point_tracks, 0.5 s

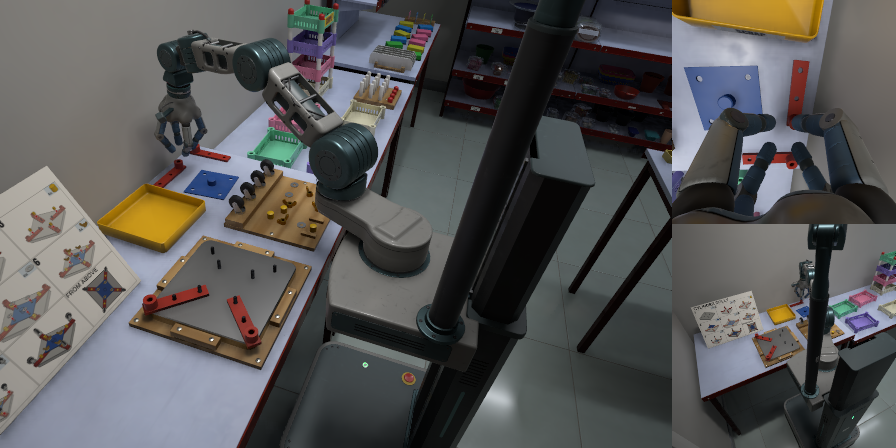R -441 -225 1269, -18 74 65, -53 -63 58, 37, tips 0 -28 158, 28 0 158, 0 28 157, -28 0 157. Base. Camera 754, 9 -77 -63
0: (178.8, 106.3, 1.191)
1: (184.3, 149.8, 1.252)
2: (177.8, 139.4, 1.285)
3: (0.000, -0.028, 0.158)
4: (0.028, 0.000, 0.158)
5: (0.000, 0.028, 0.157)
6: (-0.028, 0.000, 0.157)
base: (0.000, 0.000, 0.000)

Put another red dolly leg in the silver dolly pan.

0: (179.8, 103.0, 1.205)
1: (183.9, 146.2, 1.266)
2: (179.1, 135.5, 1.301)
4: (0.027, 0.000, 0.157)
